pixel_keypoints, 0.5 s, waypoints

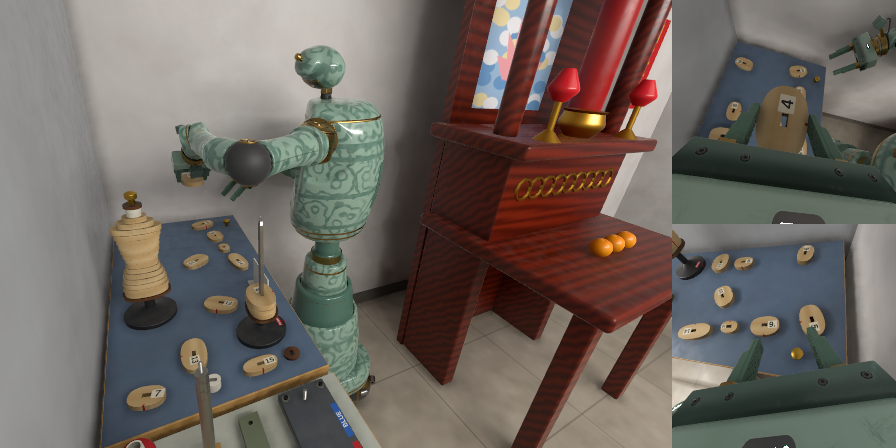R -462 -123 1467, -57 78 -25, -73 -34 60, 62. L -450 -147 1062, -41 36 84, 86 -15 49, 65. Base. Camera 1485, 8 -91 -42

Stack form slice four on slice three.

R410425500398460500388452500 L358371421379405428351404450 B500500500
